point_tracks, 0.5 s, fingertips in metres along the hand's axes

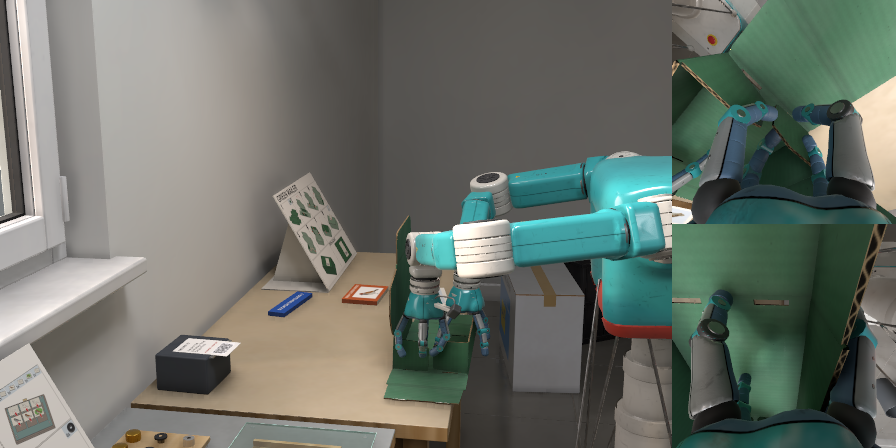R 283 260 1859, -3 98 22, 54 20 -82, 126, tips 0 -73 123, 72 0 123, 0 72 123, -72 0 123. L 178 258 1694, 0 98 20, -16 20 -97, 18, tips 0 21 117, 18 0 121, 0 -11 114, -42 0 127. Base. Camera 1410, -1 -98 -21
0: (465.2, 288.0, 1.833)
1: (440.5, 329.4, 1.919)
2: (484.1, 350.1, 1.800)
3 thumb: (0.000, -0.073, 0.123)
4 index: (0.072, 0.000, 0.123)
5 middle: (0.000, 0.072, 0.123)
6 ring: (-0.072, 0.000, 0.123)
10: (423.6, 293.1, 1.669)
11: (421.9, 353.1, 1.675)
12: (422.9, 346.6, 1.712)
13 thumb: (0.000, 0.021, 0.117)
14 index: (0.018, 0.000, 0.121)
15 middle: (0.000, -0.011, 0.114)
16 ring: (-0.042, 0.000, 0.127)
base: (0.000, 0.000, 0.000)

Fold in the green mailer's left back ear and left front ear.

0: (463.6, 292.7, 1.835)
1: (442.2, 335.9, 1.916)
2: (484.3, 353.3, 1.804)
3 thumb: (0.000, -0.062, 0.127)
4 index: (0.072, 0.000, 0.122)
5 middle: (0.000, 0.073, 0.123)
6 ring: (-0.069, 0.000, 0.124)
10: (417.5, 292.1, 1.707)
11: (414.4, 356.6, 1.681)
12: (419.8, 339.0, 1.782)
13 thumb: (0.000, 0.040, 0.123)
14 index: (0.054, 0.000, 0.121)
15 middle: (0.000, -0.057, 0.123)
16 ring: (-0.040, 0.000, 0.121)
